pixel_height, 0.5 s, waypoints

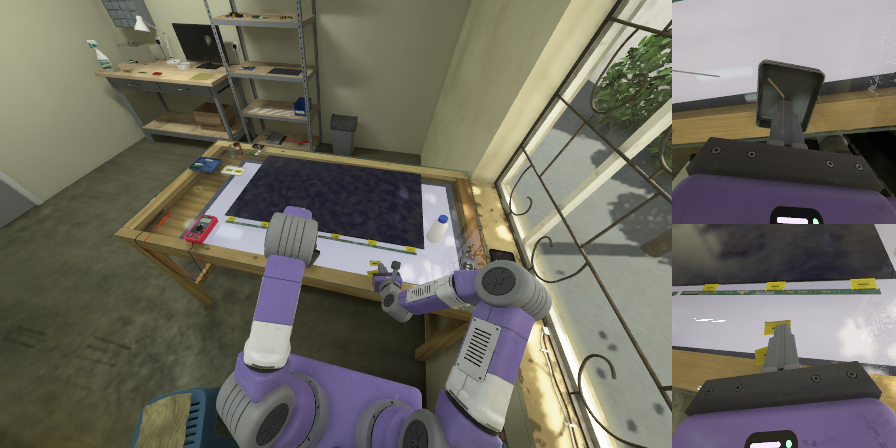R 176 776 440, -3 50 87, 100 0 4, 0. L -125 782 495, 0 100 0, 86 0 -50, 0. Camera 808, 0 76 65, 100 0 0

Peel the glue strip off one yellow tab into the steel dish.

R380267032 L305257018500500500520
